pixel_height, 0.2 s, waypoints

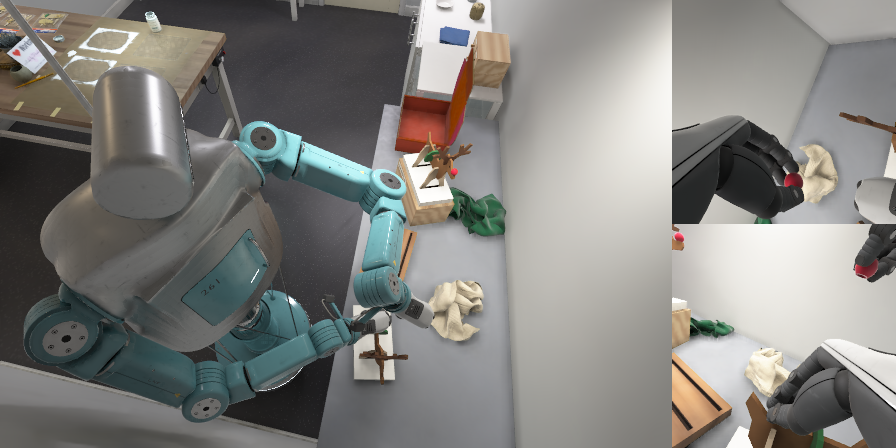R 131 953 265, 24 85 48, 97 -24 -6, 0, tips 14 39 125, 21 47 125, 4 47 125. L 179 785 222, 5 93 36, -91 -11 41, 12, tips 15 -33 124, 24 -61 126, 6 -59 125. Base. Camera 1108, 1 86 50, 100 -1 0

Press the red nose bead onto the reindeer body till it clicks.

R377311154500500502500t502507498i500496499m500499500 L396350325495494499488t501489497i499505498m500504498 B500500500
